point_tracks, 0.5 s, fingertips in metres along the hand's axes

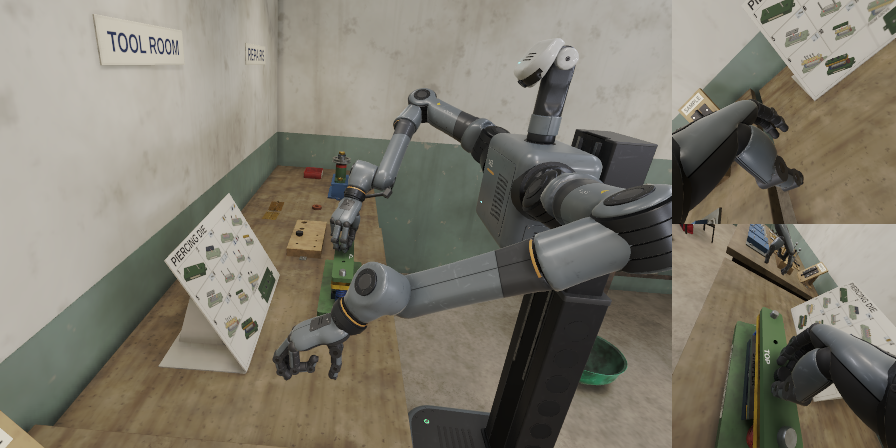R 29 62 1149, -6 93 35, -52 27 -81, 25, tips 16 25 123, 25 67 124, 6 67 124, -14 43 56. L -46 266 715, -7 92 38, 100 8 -3, 65, tips 17 -6 123, 27 -87 125, 6 -87 125, -13 -40 66. Base. Camera 633, 6 -92 -38
0: (348.1, 205.4, 1.107)
1: (348.7, 241.9, 1.168)
2: (341.1, 246.7, 1.131)
3 thumb: (0.016, 0.025, 0.123)
4 index: (0.025, 0.067, 0.124)
5 middle: (0.006, 0.067, 0.124)
6 ring: (-0.014, 0.043, 0.056)
10: (312.4, 313.7, 0.670)
11: (332.7, 370.9, 0.713)
12: (286.4, 366.6, 0.716)
13 thumb: (0.017, -0.006, 0.123)
14 index: (0.027, -0.087, 0.125)
15 middle: (0.006, -0.087, 0.125)
16 ring: (-0.013, -0.040, 0.066)
base: (0.000, 0.000, 0.000)

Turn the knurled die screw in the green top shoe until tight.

0: (347.8, 205.5, 1.108)
1: (345.1, 241.3, 1.171)
2: (344.1, 247.3, 1.130)
3 thumb: (0.016, 0.027, 0.122)
4 index: (0.025, 0.066, 0.124)
6 ring: (-0.013, 0.042, 0.057)
10: (312.3, 313.7, 0.670)
11: (332.7, 370.9, 0.714)
12: (286.4, 366.6, 0.716)
15 middle: (0.006, -0.088, 0.124)
